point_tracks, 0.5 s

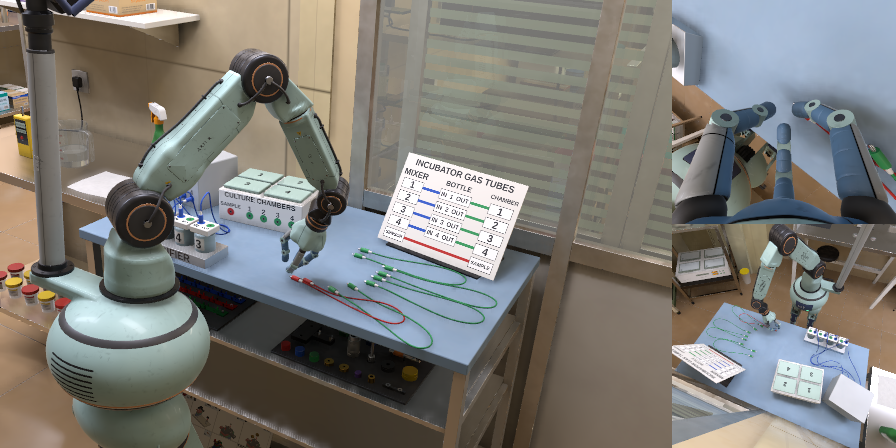R -115 101 1792, -43 67 60, 70 67 -25, 22, tips 0 -19 147, 17 9 146, -16 9 146. Base. Camera 897, 5 -91 -42
0: (309.7, 231.1, 1.720)
1: (285.1, 256.4, 1.797)
2: (296.3, 267.6, 1.787)
3: (0.000, -0.019, 0.147)
4: (0.017, 0.009, 0.146)
5: (-0.016, 0.009, 0.146)
base: (0.000, 0.000, 0.000)

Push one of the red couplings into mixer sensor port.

0: (311.4, 235.5, 1.724)
1: (286.9, 260.4, 1.802)
2: (298.1, 271.7, 1.792)
3: (0.000, -0.020, 0.147)
4: (0.017, 0.010, 0.146)
